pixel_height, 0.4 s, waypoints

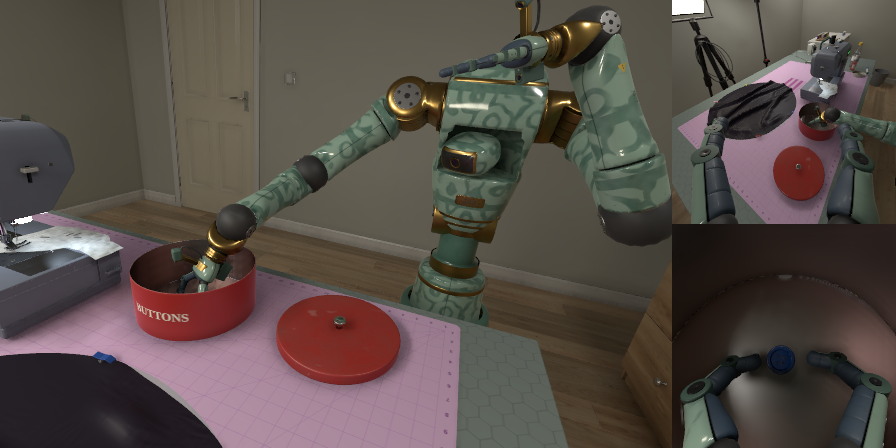R -237 364 501, -46 81 -35, -61 0 79, 32, tips 0 -22 84, 0 21 85. L 156 -45 449, -92 30 -25, -23 11 97, 83, tips 0 50 96, 0 -49 97. Camera 369, 3 35 94, 100 -8 0

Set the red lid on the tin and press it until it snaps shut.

R205273070500499500501t500500500i500500500 L468065414500500500500
